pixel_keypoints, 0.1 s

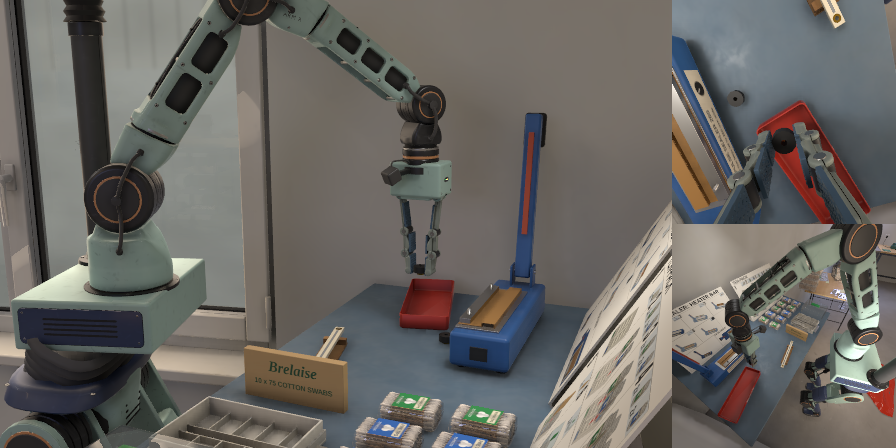R 152 68 1310, 2 98 21, -87 -8 48, 24. Base. Camera 463, -1 -98 -20

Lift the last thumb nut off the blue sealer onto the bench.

R569457501575558498564552502 B500500500
